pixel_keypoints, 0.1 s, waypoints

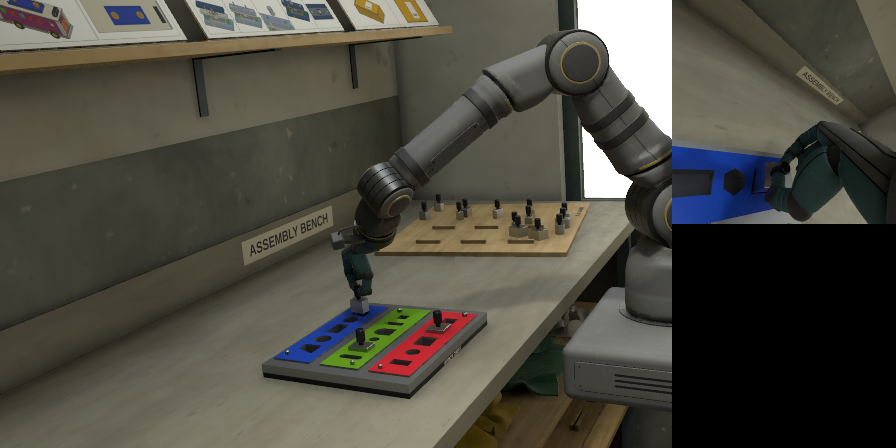R 37 113 1271, 8 96 25, -34 -21 92, 4, tips 14 26 90, 15 47 92, 6 38 53. Base. Camera 433, -10 -97 -21

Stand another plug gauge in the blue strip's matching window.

R517505502525614504520609500t501505498i501494497m500500501 B500500500
